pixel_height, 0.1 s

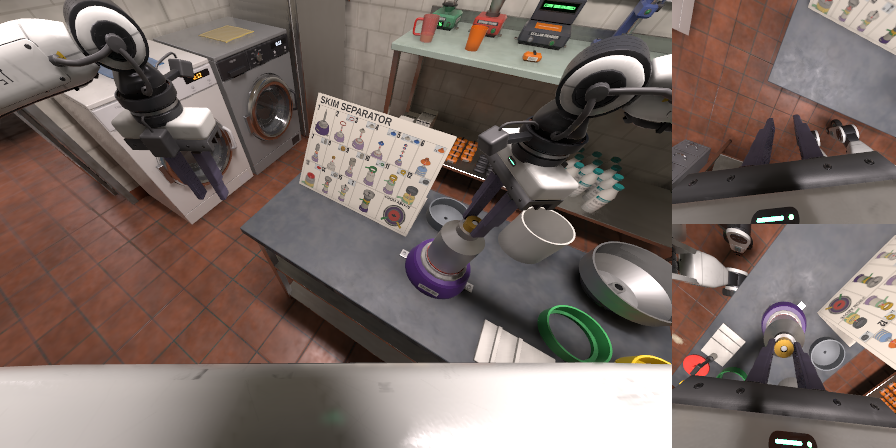R 277 361 261, 0 100 0, -2 0 100, 33. L -258 339 324, 0 100 1, 100 0 -3, 35. Base. Camera 588, 0 81 58, 100 0 0

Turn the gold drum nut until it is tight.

R474222227500542500511 L210191249 B500500500
